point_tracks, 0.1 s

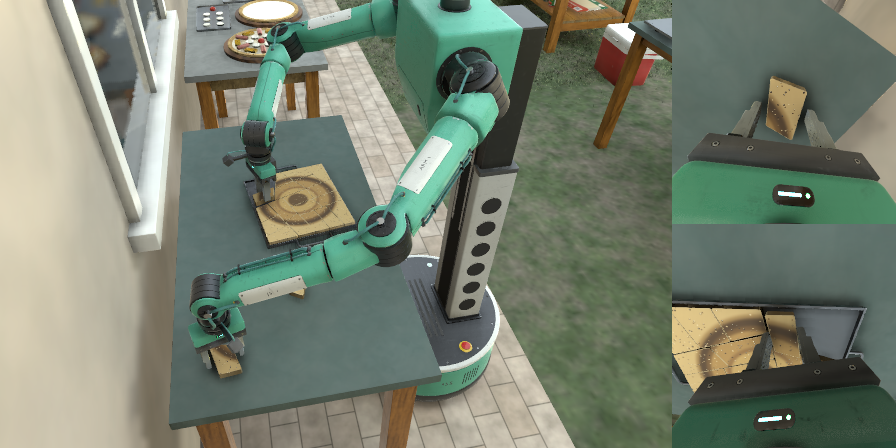R -221 -95 1586, 0 75 67, -53 -57 63, 38. L -253 298 1182, 0 74 67, -89 31 -33, 65. Base. Camera 1039, -1 -74 -67
0: (258.7, 159.2, 1.506)
1: (266.6, 196.9, 1.568)
2: (258.2, 186.9, 1.605)
10: (214.8, 322.3, 1.101)
11: (204.9, 362.1, 1.168)
12: (241.1, 347.3, 1.196)
base: (0.000, 0.000, 0.000)

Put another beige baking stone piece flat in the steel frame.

0: (258.6, 160.6, 1.510)
1: (263.7, 194.9, 1.583)
2: (260.8, 191.4, 1.596)
10: (214.8, 322.2, 1.101)
11: (204.9, 362.1, 1.168)
12: (241.1, 347.2, 1.196)
